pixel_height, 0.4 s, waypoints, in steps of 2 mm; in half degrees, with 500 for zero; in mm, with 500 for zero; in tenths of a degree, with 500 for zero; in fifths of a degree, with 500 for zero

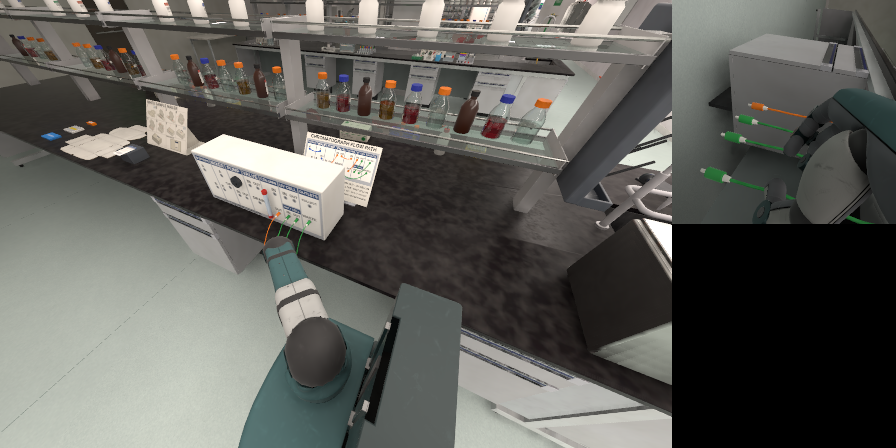R -189 1031 508, 24 60 76, -94 -5 34, 15, tips 17 26 106, 17 68 108, 7 44 74. Base. Head -66 46. Camera 1595, 0 72 70, 100 0 0

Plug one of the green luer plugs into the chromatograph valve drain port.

R301300245506500493499t500500500i500500500m500500499 E501500
